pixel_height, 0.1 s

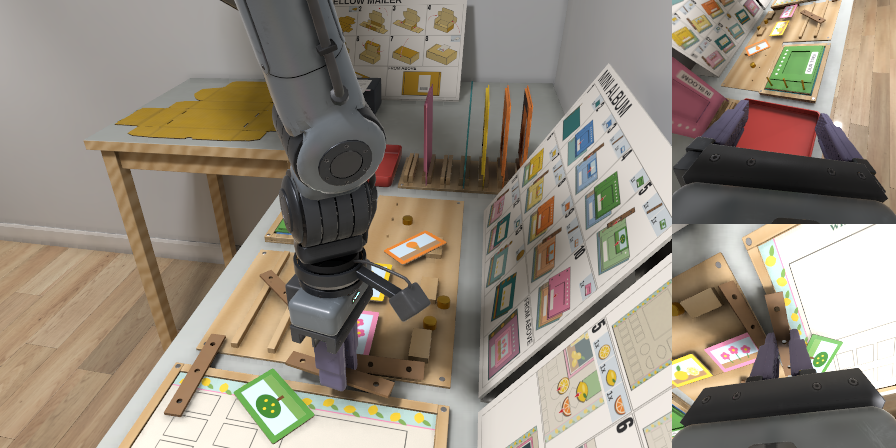R -20 426 399, 1 100 0, -42 0 -91, 19. L -60 357 1003, 23 55 -80, -91 40 2, 94. Base. Camera 463, -3 52 86, 100 5 0

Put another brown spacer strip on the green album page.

R336335053501498501494 L315120107500500500500 B500500500
